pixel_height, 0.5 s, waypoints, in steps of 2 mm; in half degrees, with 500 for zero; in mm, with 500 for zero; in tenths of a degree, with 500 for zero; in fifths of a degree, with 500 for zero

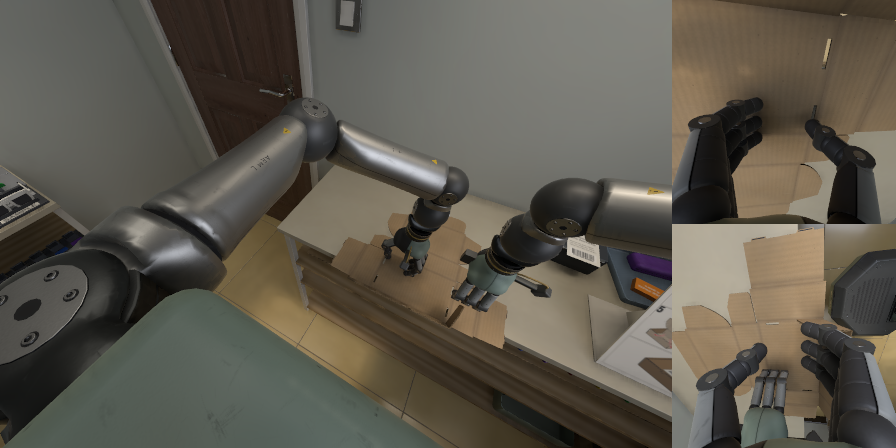R 314 531 252, 7 99 13, -50 14 -85, 39, tips 0 -29 144, 23 28 146, 0 28 147, -23 28 147. L 187 622 378, -9 99 6, -87 -11 49, 50, tips 0 34 145, 23 -32 146, 0 -33 146, -23 -33 147. Base. Head 30 50. Camera 1446, 0 77 64, 100 0 0

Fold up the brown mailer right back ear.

R476284460494533523501t500500500i500500500m500500500 L401263425501498502502t500500500i500495501m500499500r500501501 B500501500
